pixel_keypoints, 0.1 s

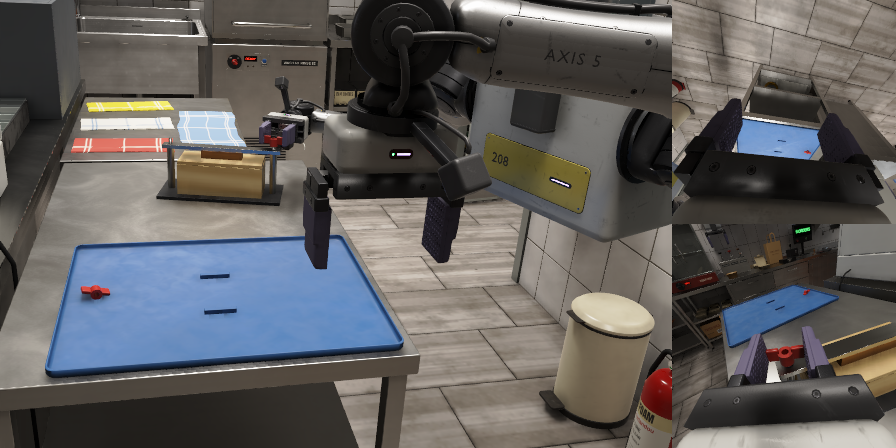R -135 -195 1536, -26 36 -90, -96 -15 22, 43. L 35 16 578, -8 92 39, -96 3 -27, 94. Base. Camera 1415, 6 -92 -39

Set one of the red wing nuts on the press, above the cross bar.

R455351501454373500422366502 L557315500 B500500500
